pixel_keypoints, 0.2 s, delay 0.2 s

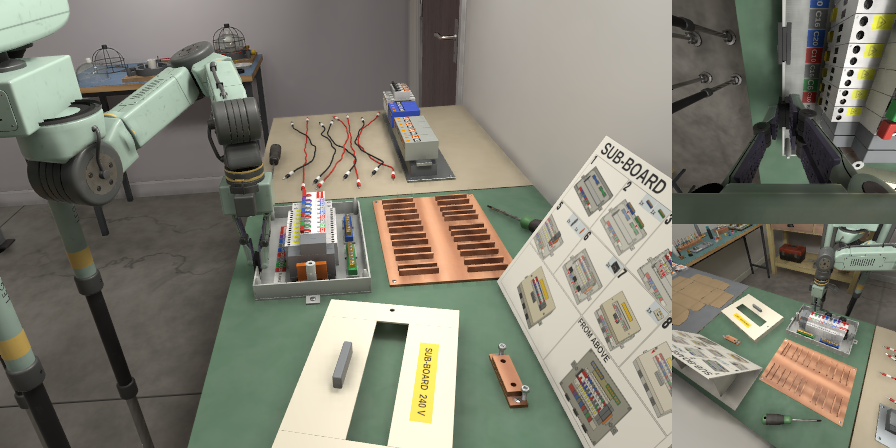R -140 55 951, 6 88 46, 100 -7 0, 12. Base. Camera 527, -6 -88 -47

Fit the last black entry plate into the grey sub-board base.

R413464507416554506428553506 B500500500
